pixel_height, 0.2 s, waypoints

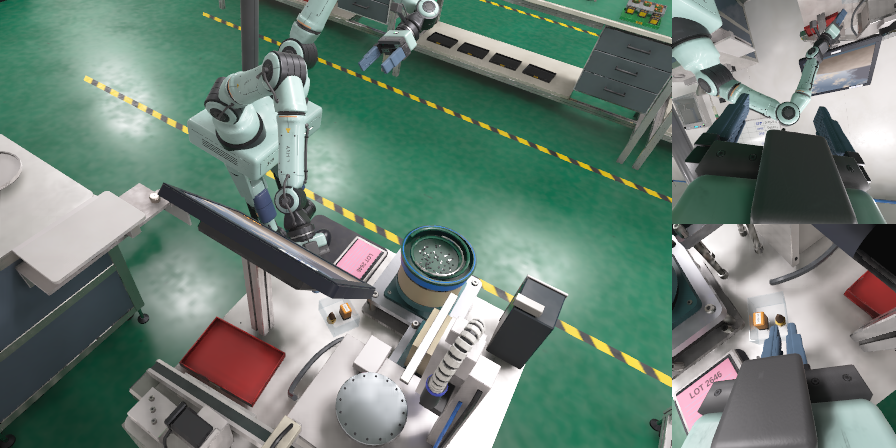R 17 952 650, 34 68 -65, -88 0 -47, 12. L 149 657 1190, -65 39 -65, 52 -39 -76, 94. Camera 1042, 5 74 67, 100 -6 0

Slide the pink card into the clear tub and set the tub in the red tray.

R318289084500500500500 L374065385
